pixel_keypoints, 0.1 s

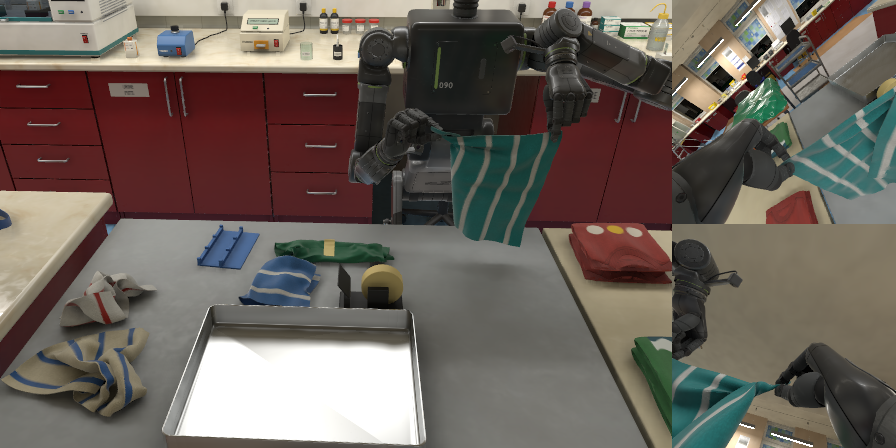R 200 -181 1142, 51 31 -80, -8 -91 -40, 0, tips 15 43 125, 18 53 126, 7 45 63, -10 43 56, -22 42 51. L 434 -177 1132, 0 95 32, 5 -32 95, 0, tips 17 -40 124, 17 -54 124, 7 -45 63, -10 -43 56, -22 -42 51. Base. Camera 1520, 0 -86 -51

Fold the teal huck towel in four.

R565347481599377481600363480t502515494i502483493m500500500r500500500l500500500 L725275488717370481720371480t500489496i502510496m500500500r500501499l500500500 B500500500
